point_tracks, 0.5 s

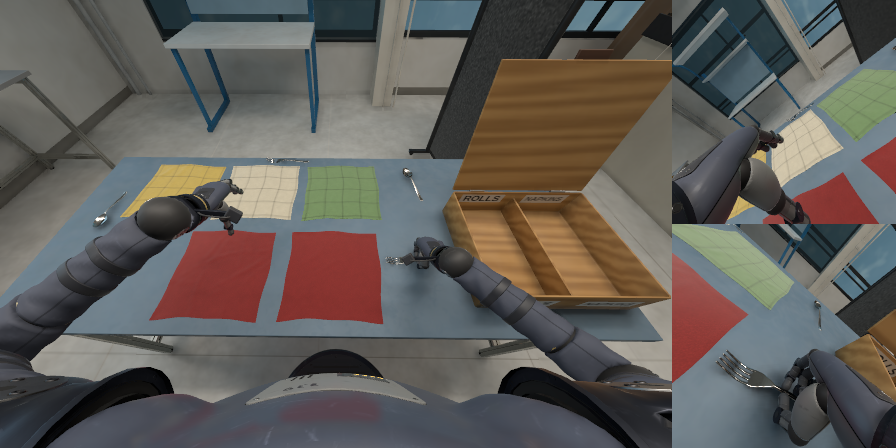R 267 118 740, 0 58 81, 3 -81 58, 0, tips 18 36 105, 19 55 107, 6 43 72, -10 40 64, -21 39 58. L -270 -36 596, 0 36 93, -1 93 -36, 96, tips 15 12 123, 21 -106 124, 4 -106 125, -13 -107 122, -28 -104 102. Base. Head 0 54. Camera 676, 0 -58 -81
0: (428.1, 239.8, 0.642)
1: (416.5, 261.5, 0.734)
2: (415.4, 256.0, 0.746)
3: (0.018, 0.036, 0.105)
4: (0.019, 0.055, 0.107)
5: (0.006, 0.043, 0.072)
6: (-0.010, 0.040, 0.064)
7: (-0.021, 0.039, 0.058)
10: (209.8, 186.3, 0.484)
11: (229.5, 230.0, 0.575)
12: (236.9, 190.2, 0.617)
13: (0.015, 0.012, 0.123)
14: (0.021, -0.106, 0.124)
15: (0.004, -0.106, 0.125)
16: (-0.013, -0.107, 0.122)
17: (-0.028, -0.104, 0.102)
base: (0.000, 0.000, 0.000)
head: (0.000, 0.948)

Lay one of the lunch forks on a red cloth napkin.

0: (430.3, 236.2, 0.627)
1: (418.1, 258.8, 0.719)
2: (417.0, 253.2, 0.730)
3: (0.018, 0.039, 0.105)
4: (0.020, 0.053, 0.106)
5: (0.006, 0.043, 0.067)
6: (-0.010, 0.040, 0.059)
7: (-0.021, 0.040, 0.054)
10: (209.7, 186.3, 0.484)
11: (229.4, 230.0, 0.575)
12: (236.9, 190.3, 0.617)
head: (-0.002, 0.948)
